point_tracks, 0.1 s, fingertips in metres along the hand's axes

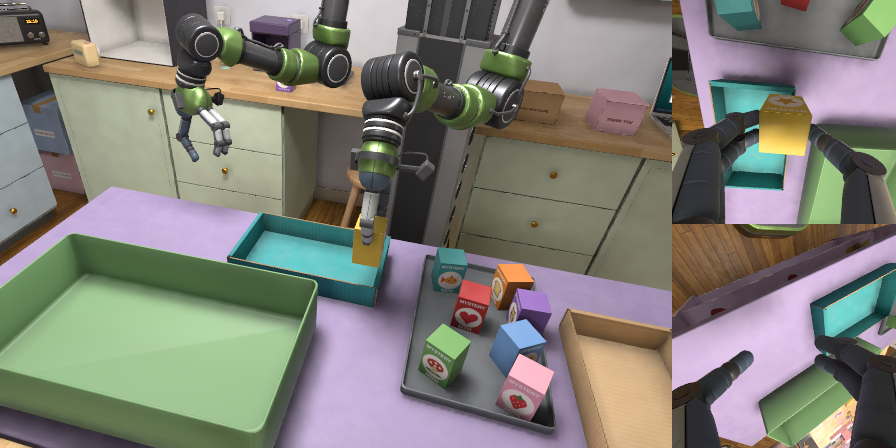R -283 -155 956, 23 95 20, 84 -8 -54, 65, tips 0 -42 141, 12 40 142, -12 40 142. L 59 3 728, -5 82 56, -25 54 -81, 45, tips 0 31 145, 12 -31 146, -12 -31 147. Base. Camera 577, 6 -82 -57
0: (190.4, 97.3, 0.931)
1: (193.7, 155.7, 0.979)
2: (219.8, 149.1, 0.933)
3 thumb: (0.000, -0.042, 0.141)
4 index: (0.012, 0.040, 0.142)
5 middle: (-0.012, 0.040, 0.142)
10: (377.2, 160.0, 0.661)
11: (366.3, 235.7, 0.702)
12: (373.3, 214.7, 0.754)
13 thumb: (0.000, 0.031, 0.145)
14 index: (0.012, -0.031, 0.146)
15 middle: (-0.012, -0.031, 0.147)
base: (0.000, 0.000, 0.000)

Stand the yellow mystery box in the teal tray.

0: (190.5, 97.3, 0.931)
1: (193.8, 155.6, 0.978)
2: (219.9, 149.1, 0.933)
5 middle: (-0.012, 0.041, 0.142)
10: (332.6, 151.8, 0.679)
11: (325.4, 223.6, 0.727)
12: (332.8, 208.3, 0.767)
13 thumb: (0.000, 0.023, 0.143)
14 index: (0.012, -0.023, 0.145)
15 middle: (-0.012, -0.023, 0.145)
